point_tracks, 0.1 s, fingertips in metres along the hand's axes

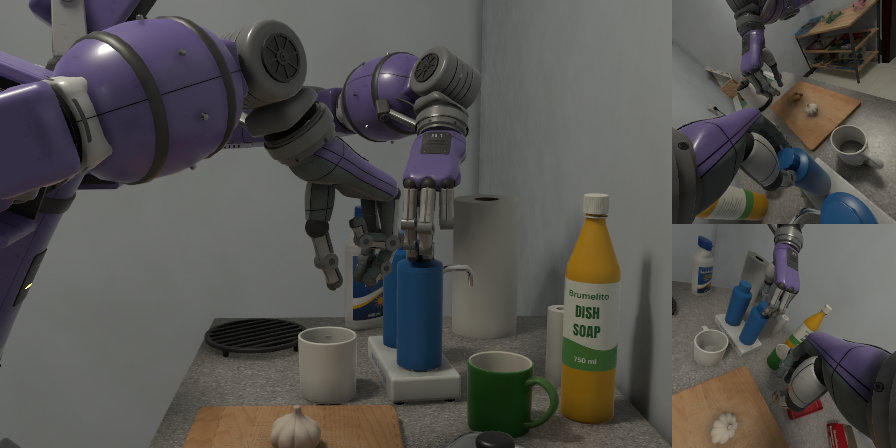R 14 47 785, 1 99 17, 85 -10 51, 19, tips 15 30 124, 24 64 126, 6 64 125, -10 40 66. L 103 26 965, 1 99 16, 22 -16 96, 28, tips 14 -25 124, 24 -68 126, 6 -67 125, -10 -40 66. Base. Camera 371, -1 -99 -17
0: (348.4, 147.2, 0.764)
1: (332.0, 274.2, 0.775)
2: (366.4, 269.0, 0.795)
3 thumb: (0.015, 0.030, 0.124)
4 index: (0.024, 0.064, 0.126)
5 middle: (0.006, 0.064, 0.125)
6 ring: (-0.010, 0.040, 0.066)
10: (422.7, 143.8, 0.946)
11: (424.1, 241.4, 0.989)
12: (419.2, 248.8, 0.942)
13 thumb: (0.014, -0.025, 0.124)
14 index: (0.024, -0.068, 0.126)
15 middle: (0.006, -0.067, 0.125)
16 ring: (-0.010, -0.040, 0.066)
base: (0.000, 0.000, 0.000)

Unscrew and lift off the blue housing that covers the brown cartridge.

0: (348.5, 146.6, 0.765)
1: (332.3, 273.6, 0.775)
2: (366.2, 268.5, 0.795)
4 index: (0.024, 0.064, 0.125)
6 ring: (-0.010, 0.040, 0.067)
10: (422.7, 143.8, 0.946)
11: (418.8, 243.0, 0.978)
12: (425.4, 246.9, 0.954)
13 thumb: (0.017, -0.046, 0.118)
14 index: (0.023, -0.057, 0.122)
15 middle: (0.006, -0.059, 0.121)
16 ring: (-0.010, -0.040, 0.064)
